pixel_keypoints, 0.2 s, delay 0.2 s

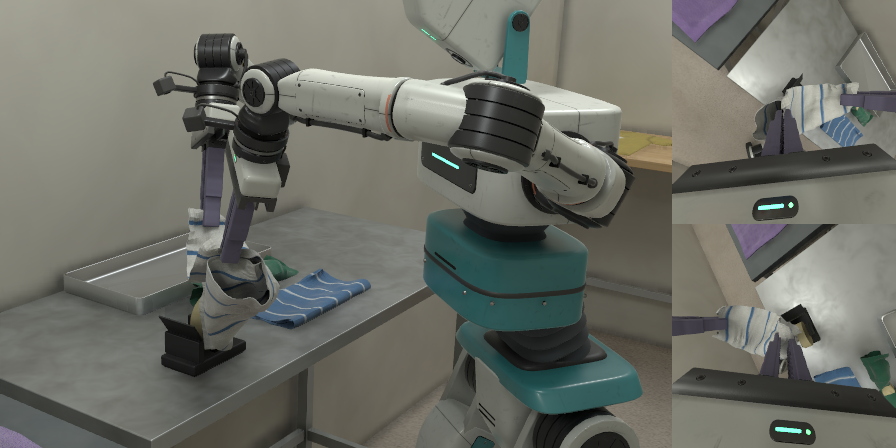R -191 -6 1433, -4 99 -12, -34 10 93, 12. L -144 37 1293, -26 78 56, -22 -62 76, 3. Base. Camera 1446, 3 -96 -28

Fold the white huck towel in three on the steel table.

R378376501376491502371493499 L412432500393529502395548499 B514499369
